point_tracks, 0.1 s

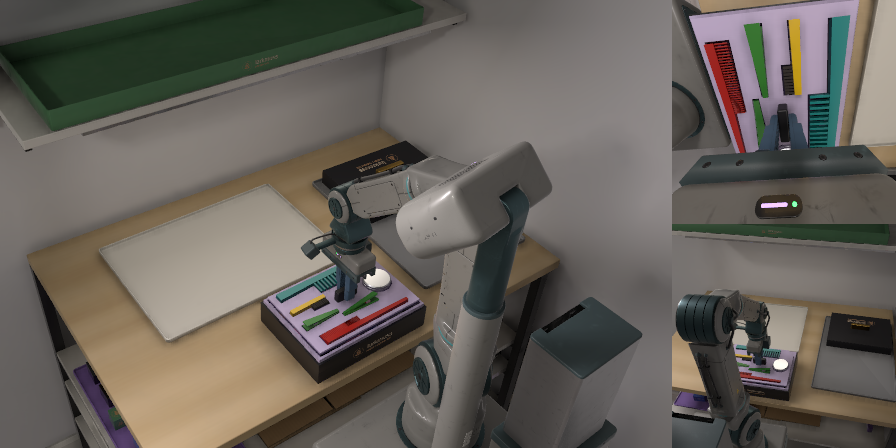R 20 132 1508, -4 77 63, -60 -53 60, 13. Base. Camera 1145, 4 -77 -63
0: (348.2, 243.8, 1.433)
1: (350.0, 294.4, 1.498)
2: (339.8, 284.7, 1.519)
base: (0.000, 0.000, 0.000)

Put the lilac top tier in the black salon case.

0: (348.1, 246.1, 1.436)
1: (347.9, 294.5, 1.506)
2: (341.7, 288.7, 1.518)
base: (0.000, 0.000, 0.001)
